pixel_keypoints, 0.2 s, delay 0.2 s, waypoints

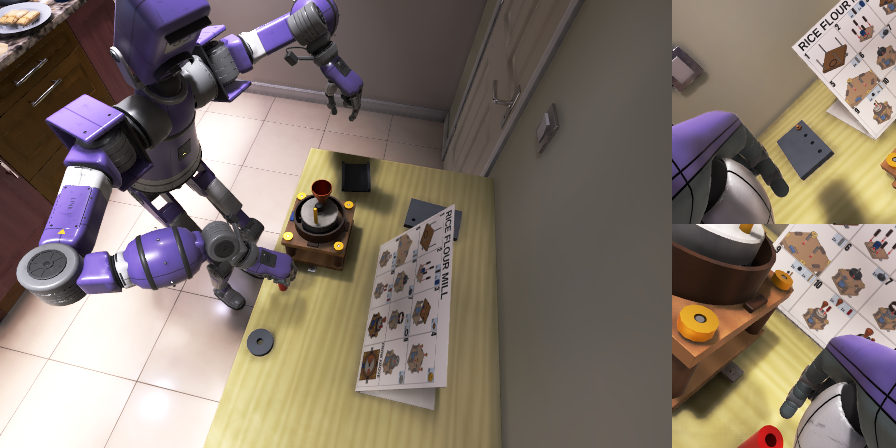R -144 136 935, -2 55 83, 100 5 -1, 24, tips 15 19 124, 15 74 126, 6 43 74, -10 40 66. L 18 -287 936, -2 54 84, -89 -40 23, 21, tips 15 -22 124, 15 -71 125, 6 -44 74, -10 -40 66. Base. Camera 1786, 1 -55 -83

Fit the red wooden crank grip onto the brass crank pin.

R439549522435581520454583519t500500500i500499499m500500500r500500500 L508272500498329501514339499t500500500i500500501m500500499r500500499 B500500500
